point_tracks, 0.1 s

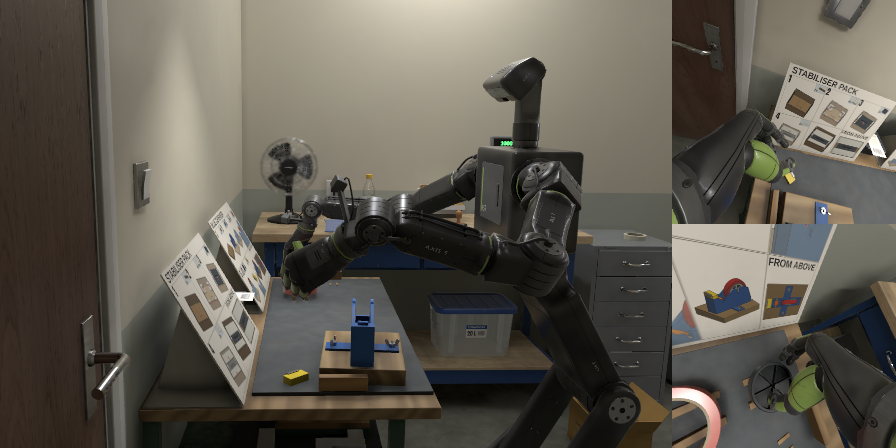R -128 150 2068, 14 99 -2, -66 11 74, 54, tips 15 12 124, 24 81 125, 6 82 125, -10 40 66, -21 39 60. L -69 104 1176, -18 47 86, 90 -27 33, 8, tips 15 -30 124, 15 -63 125, 7 -44 74, -10 -40 66, -21 -39 59. Base. Camera 556, 2 -99 -17
0: (291.4, 232.4, 2.071)
1: (303.5, 267.5, 2.041)
2: (289.7, 268.8, 2.096)
3: (0.015, 0.012, 0.124)
4: (0.024, 0.081, 0.125)
5: (0.006, 0.082, 0.125)
6: (-0.010, 0.040, 0.066)
7: (-0.021, 0.039, 0.060)
10: (307.2, 250.6, 1.072)
11: (305.1, 275.8, 1.181)
12: (291.6, 280.2, 1.171)
13: (0.015, -0.030, 0.124)
14: (0.015, -0.063, 0.125)
15: (0.007, -0.044, 0.074)
16: (-0.010, -0.040, 0.066)
17: (-0.021, -0.039, 0.059)
base: (0.000, 0.000, 0.000)

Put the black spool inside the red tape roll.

0: (291.4, 232.4, 2.071)
1: (303.3, 267.6, 2.041)
2: (289.7, 268.8, 2.095)
3: (0.015, 0.015, 0.124)
4: (0.024, 0.079, 0.125)
5: (0.006, 0.079, 0.125)
6: (-0.010, 0.040, 0.067)
7: (-0.021, 0.039, 0.059)
10: (307.3, 250.5, 1.072)
11: (305.2, 275.7, 1.181)
12: (291.6, 280.2, 1.172)
17: (-0.022, -0.039, 0.059)
